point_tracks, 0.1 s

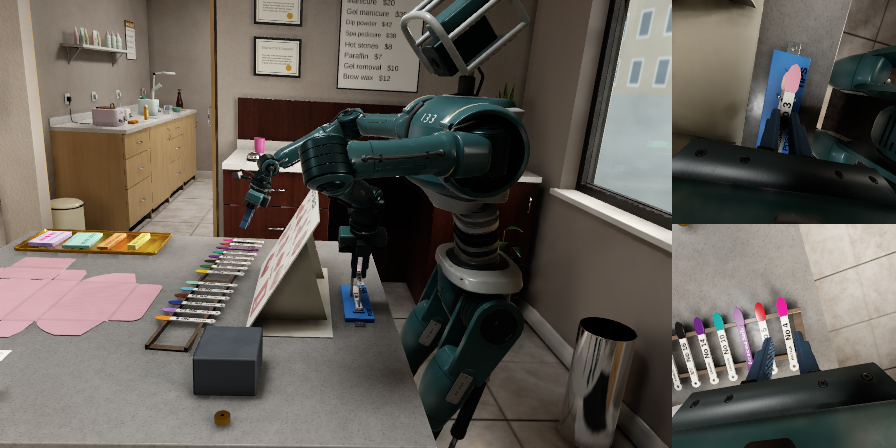R -297 -4 1663, -40 88 27, 5 -27 96, 28. L 57 119 1258, -6 85 53, 100 4 5, 12. Base. Camera 547, 5 -96 -28
0: (257.4, 189.1, 1.631)
1: (242.5, 223.9, 1.640)
2: (245.8, 219.9, 1.687)
10: (362.2, 230.5, 1.194)
11: (364.5, 271.5, 1.258)
12: (351.4, 271.0, 1.257)
base: (0.000, 0.000, 0.000)

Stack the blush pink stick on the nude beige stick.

10: (362.0, 232.5, 1.195)
11: (361.9, 273.3, 1.259)
12: (353.7, 273.0, 1.258)
